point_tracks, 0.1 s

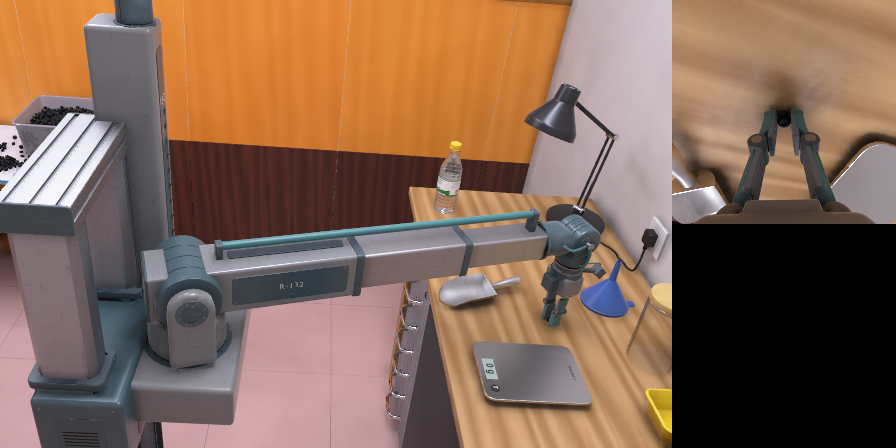R 504 217 1537, -8 84 53, 35 52 -78, 15. Base. Camera 1147, 8 -84 -53
0: (563.7, 274.6, 1.473)
1: (545.6, 310.9, 1.551)
2: (554.7, 320.5, 1.523)
base: (0.000, 0.000, 0.000)

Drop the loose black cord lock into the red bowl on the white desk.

0: (564.4, 272.4, 1.470)
1: (546.4, 309.1, 1.547)
2: (555.2, 318.3, 1.520)
